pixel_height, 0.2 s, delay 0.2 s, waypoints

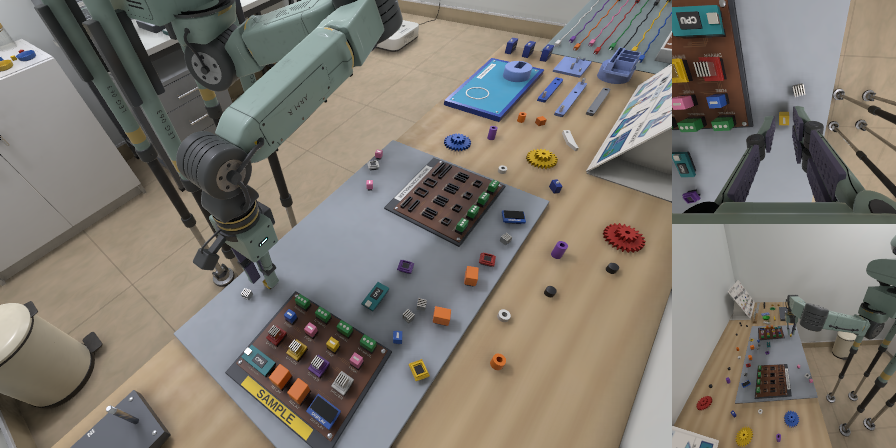R -180 517 350, 0 100 0, -78 0 62, 22. Base. Camera 570, -8 75 66, 99 10 0

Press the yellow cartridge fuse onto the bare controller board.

R266277039500500500501 B499500500
